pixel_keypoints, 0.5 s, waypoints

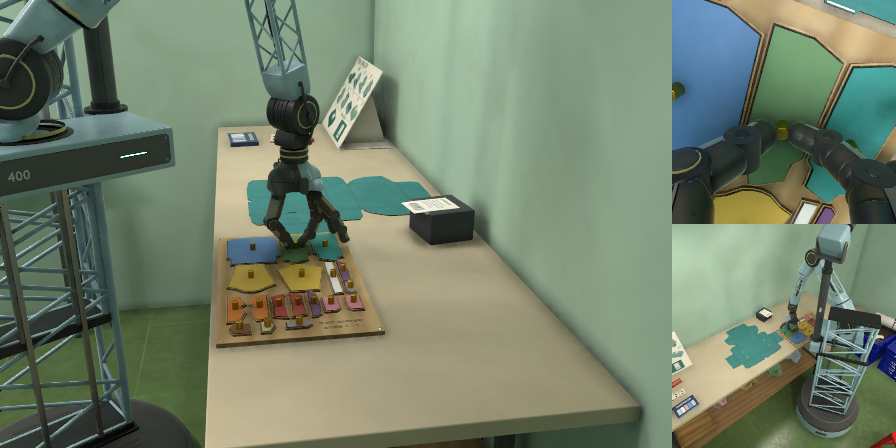R -87 31 1463, 0 93 36, 92 -14 38, 8, tips 0 -18 175, 30 102 172, 0 13 178, -30 102 172. Base. Camera 582, 0 -93 -36

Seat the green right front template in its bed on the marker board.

R458440499452519498467515500t500497501i500500500m500502500r500500500 B500500500
